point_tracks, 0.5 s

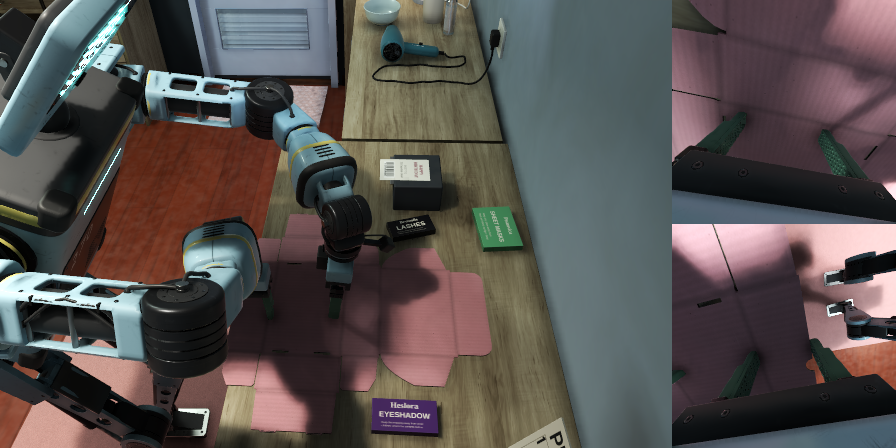R -170 173 1117, 9 71 70, -99 1 11, 71. L 1 135 1144, -9 70 71, -8 70 -71, 101. Base. Camera 914, -3 -71 -70
0: (236.0, 271.1, 1.033)
1: (271.5, 310.9, 1.112)
2: (226.5, 310.8, 1.122)
10: (340.9, 249.9, 1.059)
11: (332.9, 314.1, 1.101)
12: (337.5, 267.1, 1.187)
base: (0.000, 0.000, 0.000)

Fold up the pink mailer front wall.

0: (239.2, 267.2, 1.023)
1: (274.3, 307.6, 1.102)
2: (229.2, 307.3, 1.112)
10: (341.7, 254.1, 1.068)
11: (333.0, 317.7, 1.109)
12: (337.7, 270.9, 1.196)
